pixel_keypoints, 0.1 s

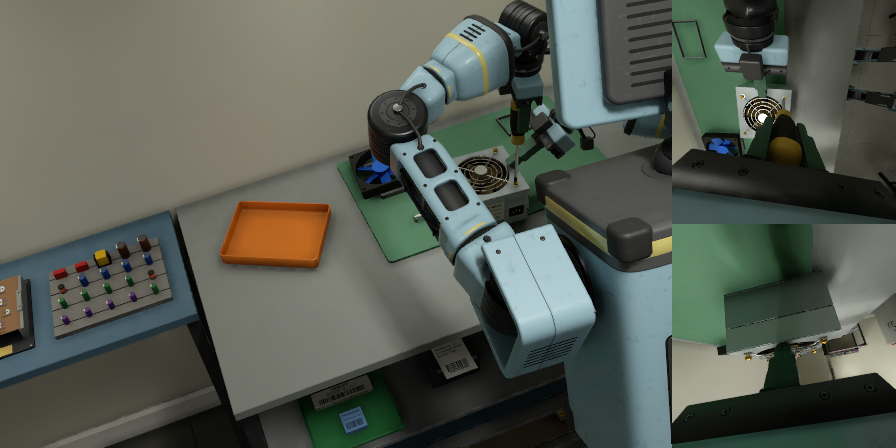R 375 -133 1634, -70 62 36, 24 68 -70, 0. L 354 -200 1484, 13 69 72, 7 71 -70, 31. Base. Camera 1235, -13 -69 -71

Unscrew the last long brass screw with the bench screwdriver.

R719353503673404505678415502 L685266500681349508684340492 B500500500
